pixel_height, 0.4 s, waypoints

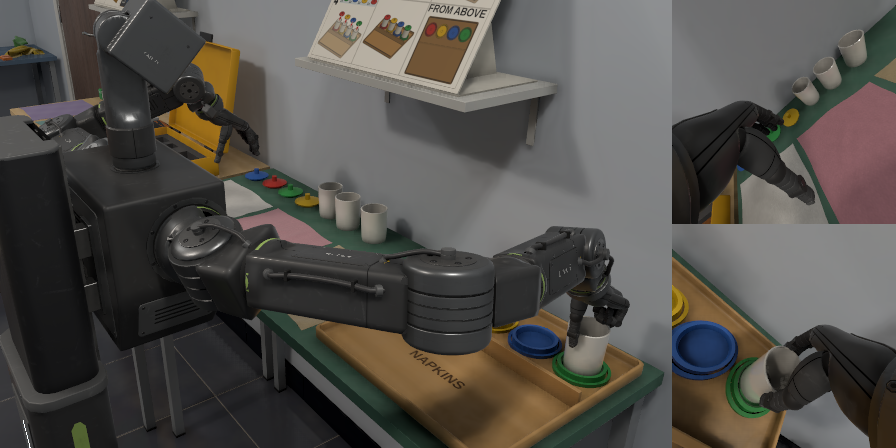R 390 567 846, 0 100 0, 81 0 59, 58, tips 14 7 105, 19 81 107, 5 74 105, -9 36 47, -18 35 42. L -230 462 1425, 0 100 0, -81 0 -58, 81, tips 13 10 103, 18 -89 104, 3 -90 105, -11 -90 102, -24 -88 86. Base. Camera 645, 0 41 91, 100 0 0

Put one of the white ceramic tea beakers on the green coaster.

R587334076500501500499t500500500i500501500m500500500r500499500l501499501 L236154182 B500500500
